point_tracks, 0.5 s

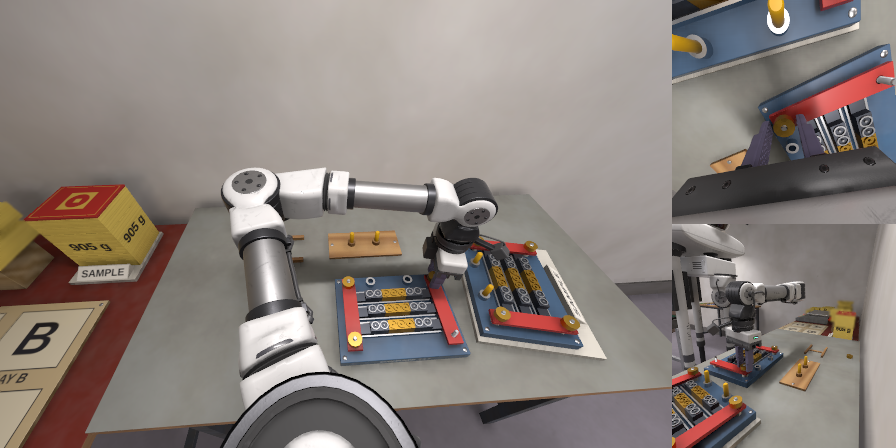R 228 120 588, 0 70 71, -17 70 -69, 34. Base. Camera 559, 0 -70 -71
0: (450.1, 241.3, 0.502)
1: (432.1, 265.3, 0.606)
2: (434.5, 285.1, 0.569)
base: (0.000, 0.000, 0.000)

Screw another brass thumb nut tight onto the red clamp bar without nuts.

0: (449.9, 241.1, 0.502)
1: (421.8, 270.0, 0.597)
2: (445.3, 280.0, 0.578)
